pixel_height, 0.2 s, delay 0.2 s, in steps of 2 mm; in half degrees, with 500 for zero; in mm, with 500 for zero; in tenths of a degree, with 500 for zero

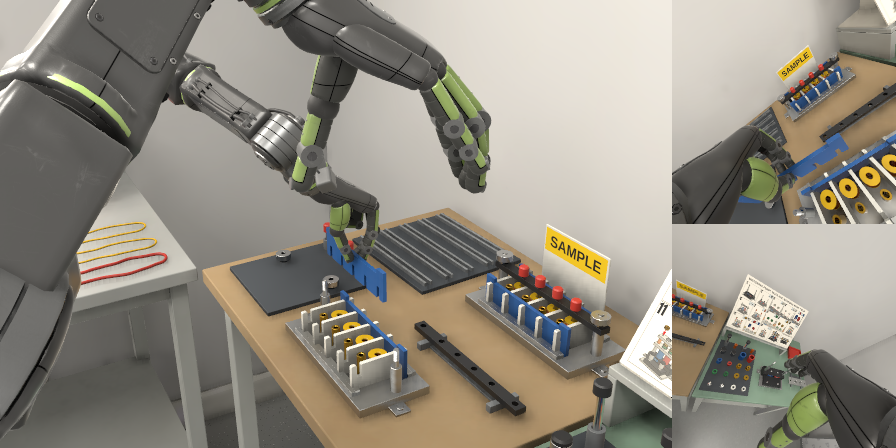R 28 208 523, 0 100 0, 100 0 10, 96, tips 15 -12 123, 21 106 124, 4 106 125, -13 107 122, -28 104 102. L 13 558 1067, 1 100 -1, -89 0 -46, 2, tips 15 -37 124, 24 -54 126, 6 -55 125, -10 -42 59, -21 -40 54. Base. Camera 1542, -1 43 90, 100 3 0

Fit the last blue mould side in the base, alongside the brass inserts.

R383170667500500500500t500500500 L335277494500501500498t501494498i499504499m500502499r500500500l500500500 B500500500
